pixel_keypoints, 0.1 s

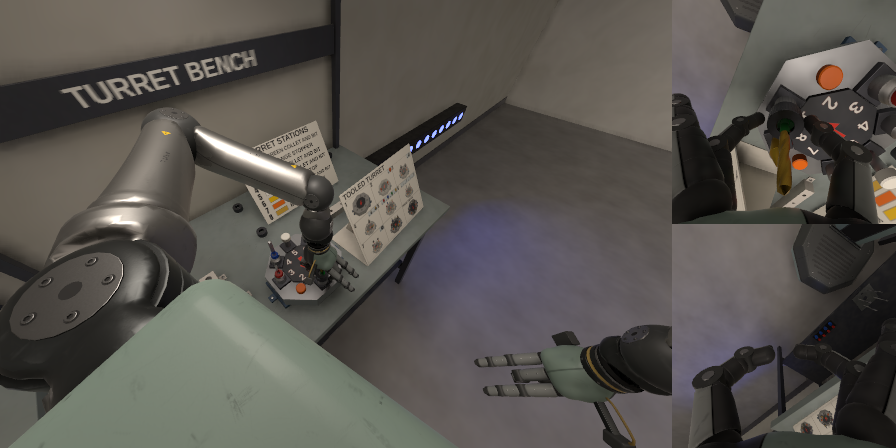R 393 313 452, -6 64 77, -100 -6 -3, 18, tips 0 -19 129, 23 102 129, 0 18 131, -23 102 129. L -42 152 688, 1 65 76, -95 -24 22, 45, tips 0 32 145, 23 -100 132, 0 -30 146, -23 -100 132. Base. Head 32 50. Camera 750, 0 -64 -77

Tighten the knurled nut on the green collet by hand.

R747718501700730500684729501t500500500i500500500m500500500r500500500 L483540501477569498494576503t500500500i500498498m500500500r500498498
